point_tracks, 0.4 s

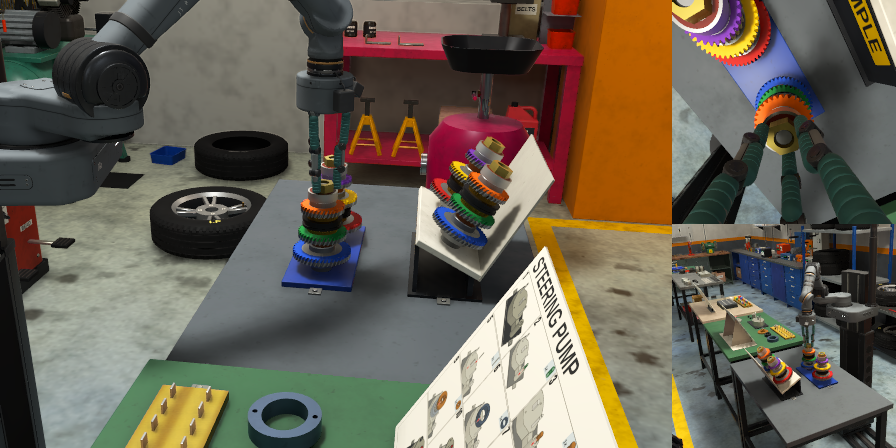R -24 -79 1346, -2 93 38, 100 0 6, 35. Base. Camera 583, 2 -93 -38
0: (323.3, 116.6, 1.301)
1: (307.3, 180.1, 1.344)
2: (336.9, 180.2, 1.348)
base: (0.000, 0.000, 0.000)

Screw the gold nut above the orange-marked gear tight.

0: (323.8, 115.4, 1.301)
1: (298.1, 178.7, 1.344)
2: (347.0, 179.3, 1.348)
